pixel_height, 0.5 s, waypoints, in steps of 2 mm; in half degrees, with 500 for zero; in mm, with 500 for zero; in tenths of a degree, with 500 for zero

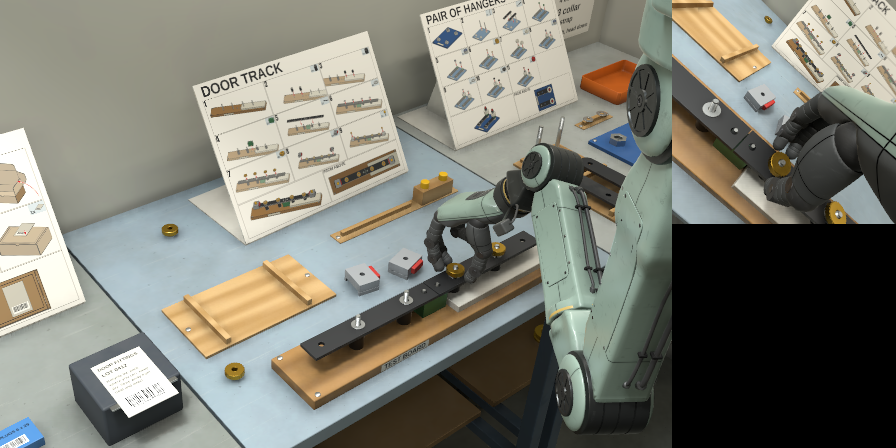R 231 880 1145, 0 100 0, -75 0 66, 35, tips 19 28 149, 31 82 150, 8 82 150, -13 49 79. Base. Camera 1812, 2 57 82, 100 -4 0

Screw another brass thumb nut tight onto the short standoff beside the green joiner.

R455265466500500500484t500508500i500492500m500494500r500500500 B500500500
